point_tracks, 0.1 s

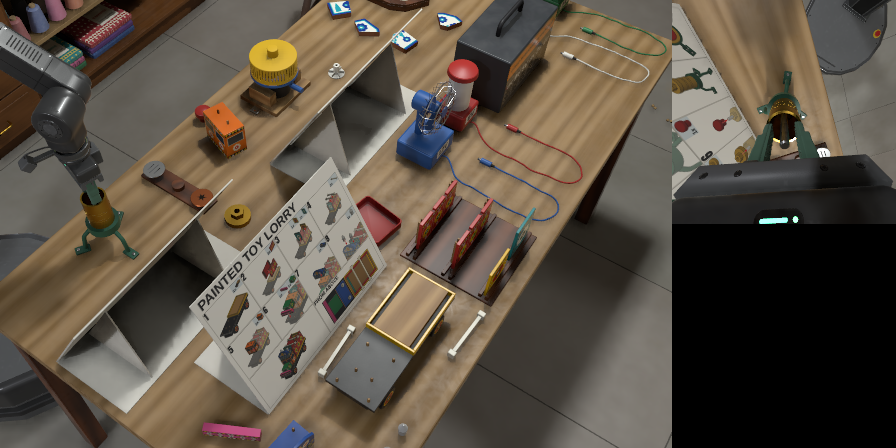R -508 -66 1543, 0 59 81, -62 -63 46, 31. Base. Camera 1379, 0 -59 -80
0: (73.1, 152.4, 1.445)
1: (95.3, 198.5, 1.531)
2: (83.8, 183.5, 1.554)
base: (0.000, 0.000, 0.000)

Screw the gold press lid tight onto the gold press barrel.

0: (69.2, 138.3, 1.415)
1: (92.1, 186.1, 1.501)
2: (80.4, 171.1, 1.524)
